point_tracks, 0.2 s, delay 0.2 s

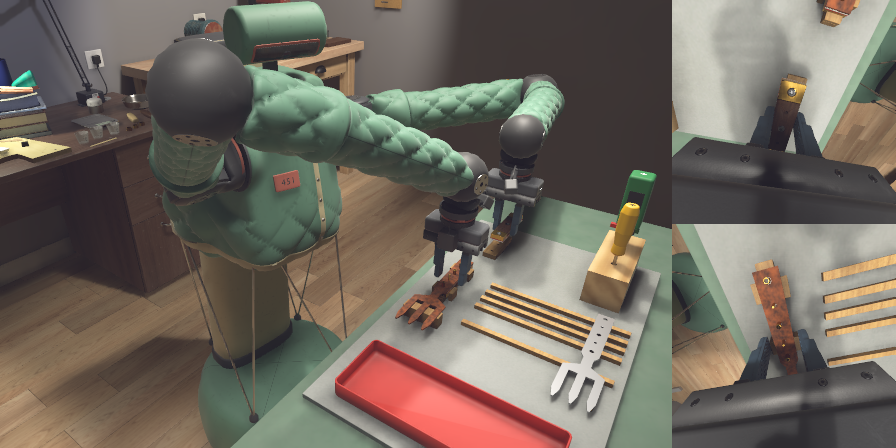R 225 99 998, 1 87 48, 80 28 -52, 40. L 374 6 1121, 0 87 48, -81 -29 52, 28. Camera 625, 0 -87 -49
0: (456.2, 219.6, 0.940)
1: (435.8, 268.2, 1.014)
2: (463.7, 278.3, 0.983)
10: (513.5, 175.7, 1.063)
11: (493.9, 222.6, 1.133)
12: (515.0, 228.8, 1.109)

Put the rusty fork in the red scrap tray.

0: (456.4, 220.2, 0.942)
1: (440.8, 270.4, 1.010)
2: (458.8, 277.0, 0.990)
10: (513.7, 175.6, 1.063)
11: (495.7, 223.0, 1.131)
12: (513.4, 228.2, 1.110)
